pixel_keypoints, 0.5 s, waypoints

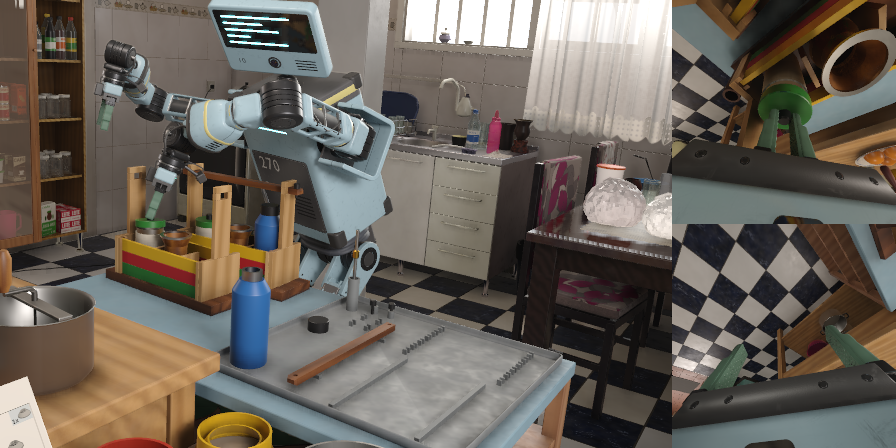R -686 -295 2132, -29 95 13, 38 24 -89, 110. L -470 -26 1844, -38 92 5, 17 12 -98, 17. Base. Camera 1397, 7 -97 -23

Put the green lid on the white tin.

R278290500 L333422491315488502315485493 B500500500
